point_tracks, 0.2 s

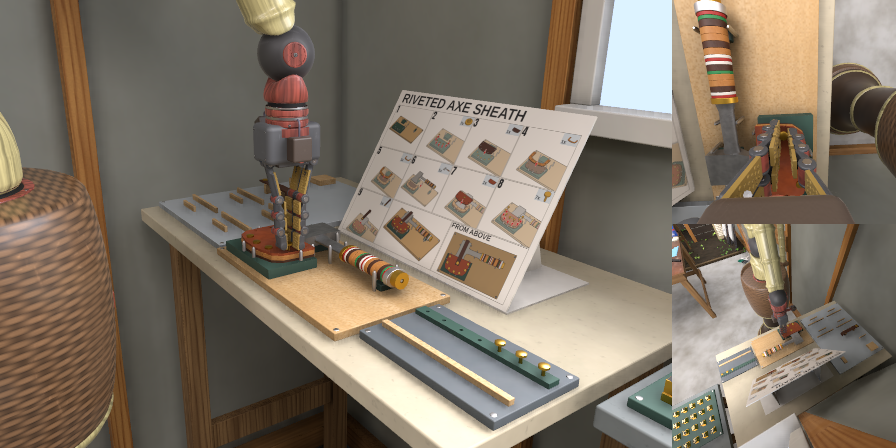R -76 19 942, -1 95 31, -83 16 -54, 10. Base. Camera 371, 0 -95 -32
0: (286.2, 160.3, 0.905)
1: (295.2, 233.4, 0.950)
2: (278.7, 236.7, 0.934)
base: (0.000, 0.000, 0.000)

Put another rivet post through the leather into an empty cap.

0: (286.1, 162.0, 0.905)
1: (297.8, 234.4, 0.953)
2: (275.7, 238.8, 0.932)
